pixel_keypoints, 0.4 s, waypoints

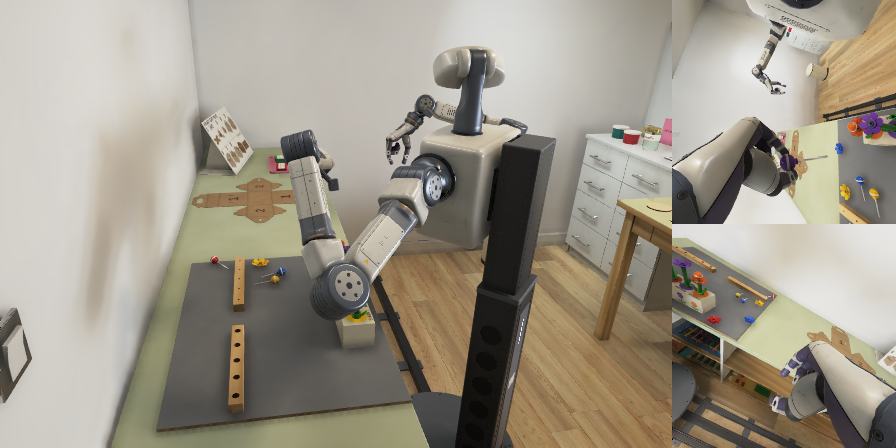R 226 -231 1817, 2 98 22, -99 6 -14, 17, tips 15 24 125, 15 70 125, 6 43 74, -10 40 66, -21 39 60. L -64 -104 1278, -34 50 80, -66 48 -58, 12, tips 15 -27 125, 15 -63 126, 7 -45 63, -10 -42 57, -22 -41 51. Base. Camera 806, 1 -91 -41

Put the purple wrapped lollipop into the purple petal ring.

R560355500566404500554405500t500500500i500500500m500500500r500500500l500500499 L501414501492445519499442508t501492498i501508498m500500500r500501501l500500500 B500500500
